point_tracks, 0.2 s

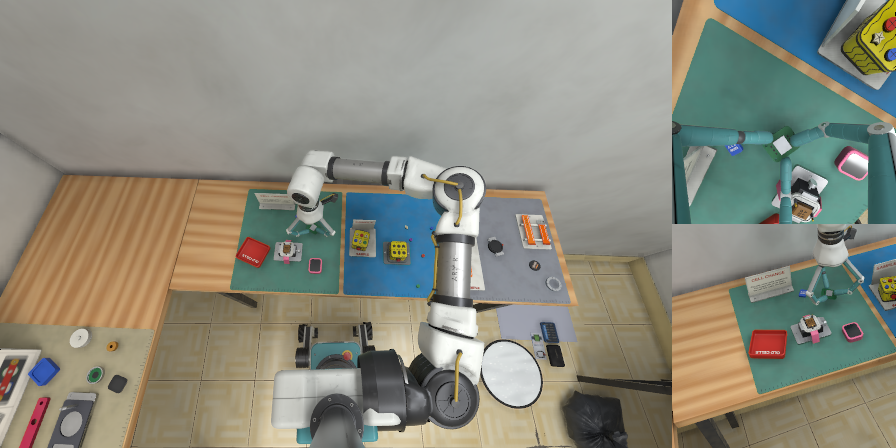R -76 23 973, 1 40 92, -5 91 -40, 29, tips 0 -23 166, 14 8 165, -19 14 167. Camera 913, 0 -40 -92
0: (310.2, 214.9, 0.863)
1: (313.8, 223.2, 0.982)
2: (312.6, 236.1, 0.963)
3: (0.000, -0.023, 0.166)
4: (0.014, 0.008, 0.165)
5: (-0.019, 0.014, 0.167)

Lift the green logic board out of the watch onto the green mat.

0: (310.4, 214.7, 0.863)
1: (313.7, 224.7, 0.981)
2: (312.8, 234.3, 0.966)
3: (0.000, -0.020, 0.166)
4: (0.016, 0.009, 0.166)
5: (-0.017, 0.009, 0.166)
